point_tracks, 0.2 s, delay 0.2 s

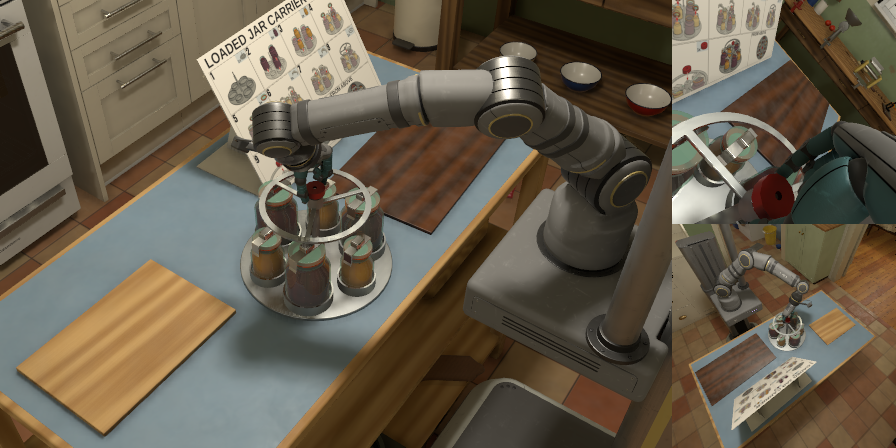R -35 -58 1286, 0 73 69, 56 -57 61, 25, tips 13 13 104, 13 65 105, 5 36 58. Base. Camera 1816, 0 -73 -69
0: (312.4, 127.4, 1.203)
1: (305.5, 194.8, 1.272)
2: (321.3, 179.9, 1.299)
3: (0.013, 0.013, 0.104)
4: (0.013, 0.065, 0.105)
5: (0.005, 0.036, 0.058)
base: (0.000, 0.000, 0.000)

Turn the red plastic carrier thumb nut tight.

0: (312.3, 127.5, 1.203)
1: (318.9, 196.0, 1.270)
2: (308.4, 179.0, 1.300)
3: (0.013, 0.012, 0.104)
4: (0.012, 0.066, 0.105)
5: (0.005, 0.037, 0.062)
